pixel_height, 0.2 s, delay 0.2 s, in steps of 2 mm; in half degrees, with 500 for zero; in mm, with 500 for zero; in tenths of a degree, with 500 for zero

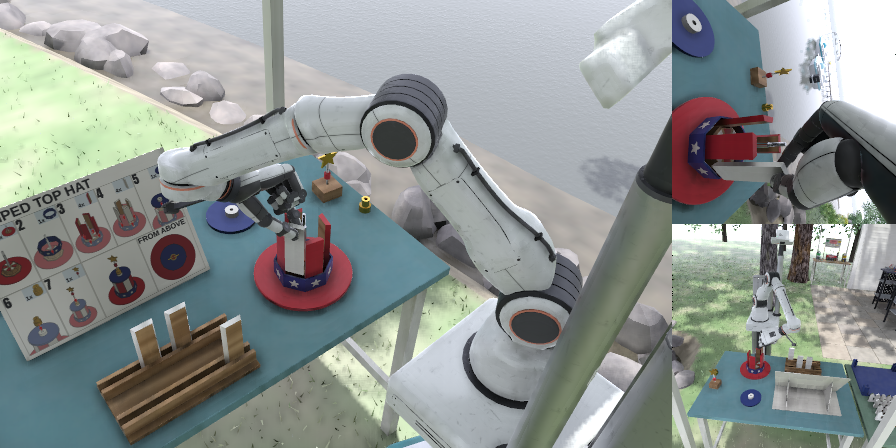R -52 857 913, 60 79 -14, 29 -5 96, 0, tips 21 56 176, 22 83 177, 9 64 89, -14 60 80, -31 59 72. Base. Camera 1857, 3 68 74, 100 -4 0

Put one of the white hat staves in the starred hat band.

R293229495502498500500t502517494i502484495m500499501r500500500l501500500 B500500500
